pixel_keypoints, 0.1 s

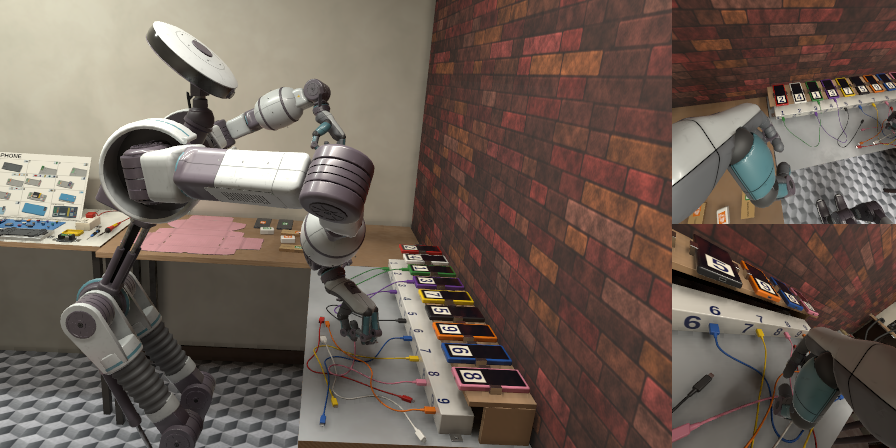R 56 303 1310, -3 99 15, 72 12 -69, 3, tips 25 41 134, 27 75 136, 9 54 93. L -46 -246 1856, -38 89 -25, -88 -43 -21, 9, tips 24 -37 133, 26 -80 135, 9 -54 93. Base. Camera 707, 6 -96 -28

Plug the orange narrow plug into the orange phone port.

R516600523508663526519667527t500500500i500500500m500500500 L499355500484395500489399499t500500500i499499500m500500500 B500500500
